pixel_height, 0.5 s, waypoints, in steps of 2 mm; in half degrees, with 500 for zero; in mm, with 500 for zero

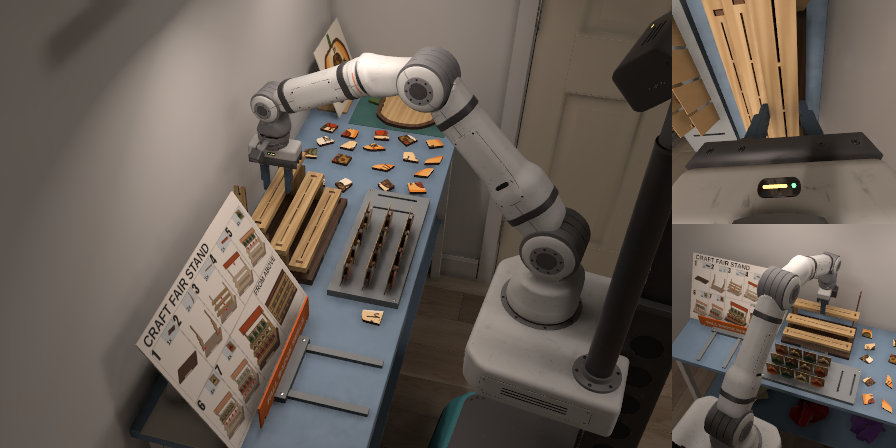R -141 1082 1398, 0 100 1, -96 0 28, 41. Camera 2010, 0 65 76, 100 1 0

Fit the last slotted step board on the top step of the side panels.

R277186462500500500490
